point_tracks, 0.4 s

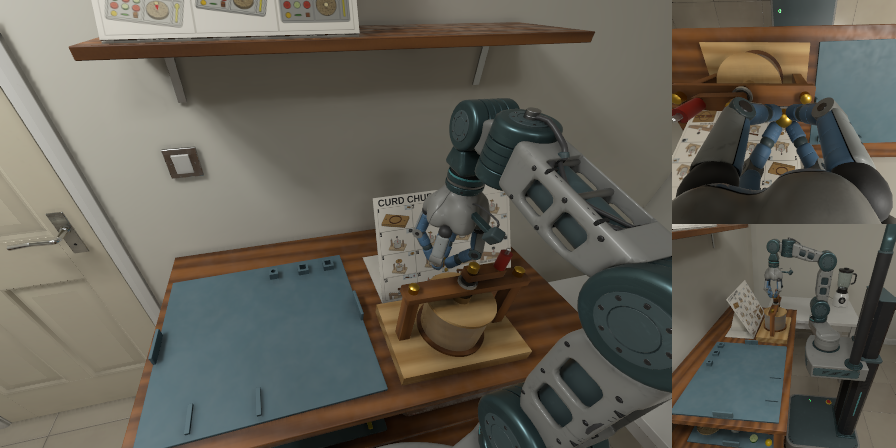R 206 64 585, -1 78 62, -83 -35 43, 15, tips 0 -17 157, 17 0 157, 0 17 157, -17 0 157. Base. Head -13 38. Camera 706, 0 -79 -62
0: (456.2, 205.5, 0.511)
1: (449.2, 259.4, 0.577)
2: (431.4, 252.3, 0.593)
3: (0.000, -0.017, 0.157)
4: (0.017, 0.000, 0.157)
5: (0.000, 0.017, 0.157)
6: (-0.017, 0.000, 0.157)
base: (0.000, 0.000, 0.000)
head: (-0.229, 0.664)

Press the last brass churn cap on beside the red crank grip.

0: (514.1, 181.7, 0.503)
1: (496.7, 237.6, 0.573)
2: (485.3, 233.7, 0.582)
3: (0.000, 0.001, 0.147)
4: (-0.010, 0.000, 0.139)
5: (0.000, -0.012, 0.139)
6: (0.010, 0.000, 0.139)
head: (-0.226, 0.663)
